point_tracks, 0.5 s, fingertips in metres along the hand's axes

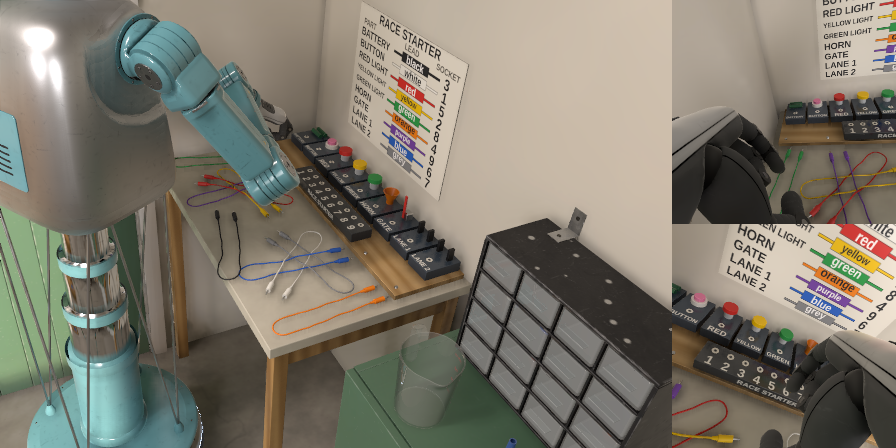R -169 -204 1598, -16 66 74, 95 -9 29, 26, tips 16 17 108, 17 72 108, 6 43 75. L -443 -347 1630, 34 90 29, -57 44 -70, 12, tips 17 -28 107, 17 -66 108, 6 -44 74. Base. Camera 994, 9 -81 -58
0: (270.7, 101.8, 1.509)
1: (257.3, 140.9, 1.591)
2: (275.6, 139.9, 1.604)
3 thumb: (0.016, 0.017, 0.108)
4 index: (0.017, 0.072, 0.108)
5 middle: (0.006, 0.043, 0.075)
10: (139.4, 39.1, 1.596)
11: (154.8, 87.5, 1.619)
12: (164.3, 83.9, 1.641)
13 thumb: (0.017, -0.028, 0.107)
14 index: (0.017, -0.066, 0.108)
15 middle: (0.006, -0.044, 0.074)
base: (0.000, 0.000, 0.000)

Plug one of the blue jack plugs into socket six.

0: (280.8, 144.0, 1.481)
1: (279.5, 173.4, 1.586)
2: (293.1, 176.8, 1.579)
3 thumb: (0.017, 0.023, 0.107)
4 index: (0.017, 0.066, 0.108)
5 middle: (0.006, 0.044, 0.075)
10: (139.4, 39.1, 1.596)
11: (154.7, 87.5, 1.619)
12: (164.4, 83.8, 1.641)
